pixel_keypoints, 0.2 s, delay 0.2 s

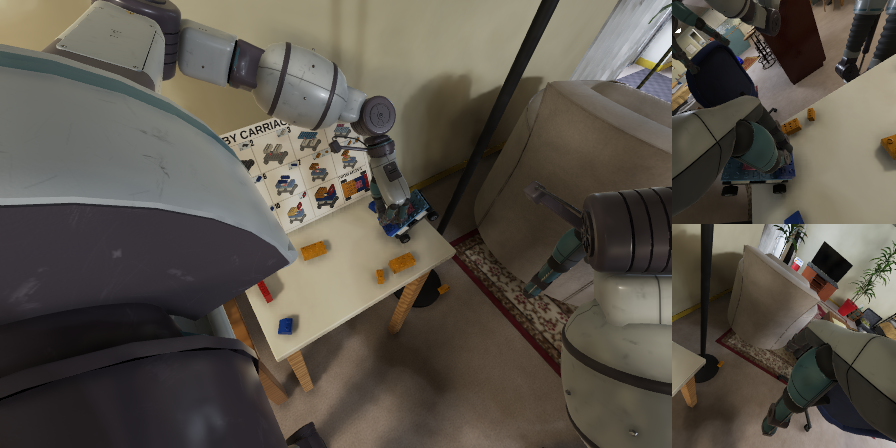R 381 76 513, 0 60 80, 85 -42 31, 119, tips 21 -14 152, 30 130 154, 6 130 155. L 125 -18 784, 1 59 81, -54 -68 50, 0, tips 20 -50 153, 30 -65 155, 6 -63 154. Base. Head 58 53. Camera 1456, 0 -60 -80

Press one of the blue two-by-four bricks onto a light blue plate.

R773503500i500500500m500500500 L553439497t501499499i500501500m500500500 B500500500
